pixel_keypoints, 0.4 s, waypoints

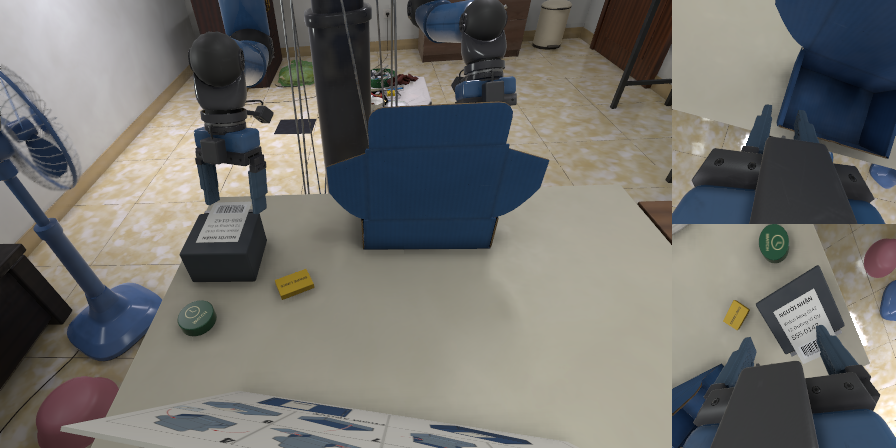R -174 -41 667, 0 90 44, -92 -17 35, 88. L 282 -140 725, 10 98 18, -100 10 0, 34. Base. Camera 1323, -8 -75 -65

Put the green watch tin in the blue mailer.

R390361499425472499374458499 L646289499634390499662386499 B510495508
